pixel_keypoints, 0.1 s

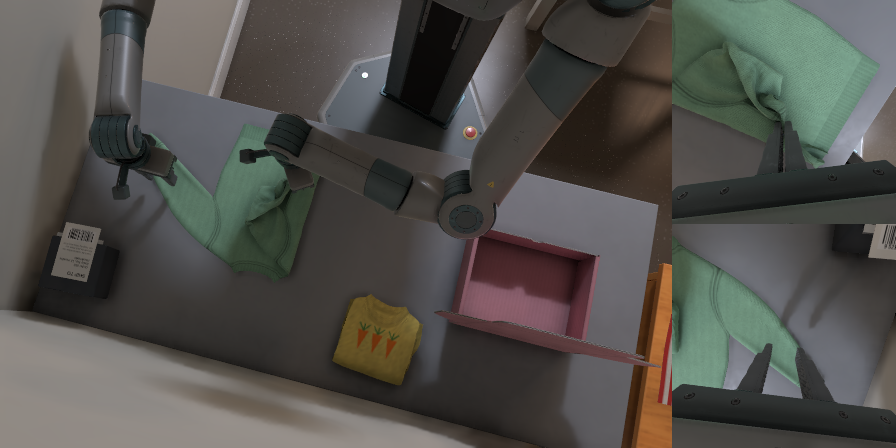R -381 -103 1232, 0 18 98, -97 -25 5, 40. L -85 -105 1257, 0 18 98, -31 -93 17, 4. Base. Camera 1245, 0 -18 -98

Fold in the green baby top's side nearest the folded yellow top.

R307404500 L456402502459421501462432502 B500500500
